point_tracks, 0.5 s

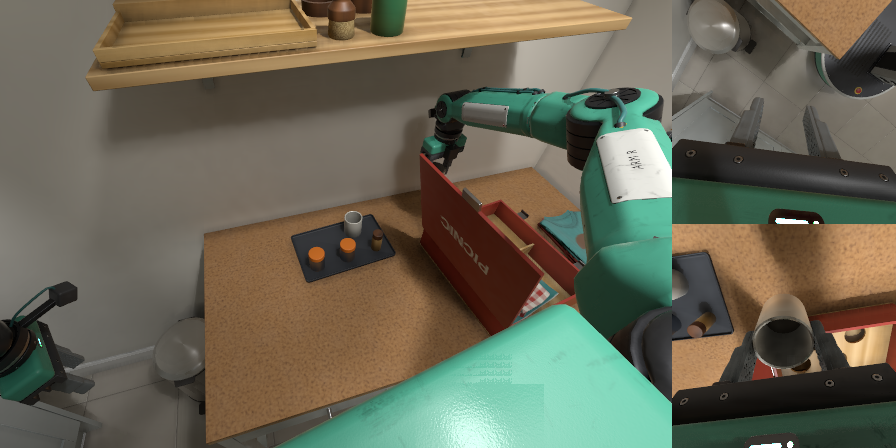R 294 -152 930, 0 66 75, 92 -30 26, 56. L -422 244 514, 9 60 79, 70 53 -48, 44. Base. Head -24 48. Camera 820, 0 -67 -75
0: (444.9, 136.6, 0.839)
1: (423.2, 174.9, 0.920)
2: (444.8, 168.3, 0.940)
10: (10.7, 352.0, 0.418)
11: (83.5, 387.4, 0.498)
12: (71.6, 357.8, 0.529)
base: (0.000, 0.000, 0.000)
head: (-0.418, 0.839)

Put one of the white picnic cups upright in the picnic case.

0: (473.9, 171.3, 0.790)
1: (449.6, 208.2, 0.871)
2: (469.2, 201.5, 0.889)
10: (10.3, 351.9, 0.419)
11: (83.0, 387.2, 0.499)
12: (71.2, 357.7, 0.529)
head: (-0.417, 0.841)
